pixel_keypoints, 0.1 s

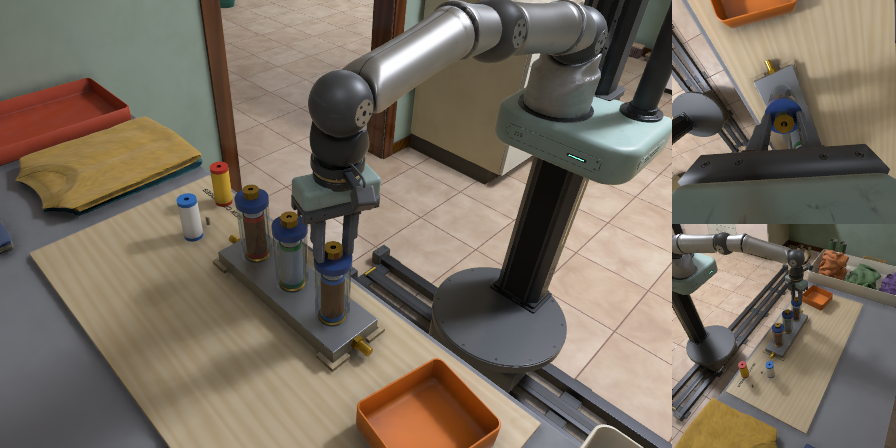R -4 35 759, -4 80 60, -90 23 -36, 35. Base. Camera 688, 1 -78 -63

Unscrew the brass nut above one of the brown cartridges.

R500430499515536487477533512
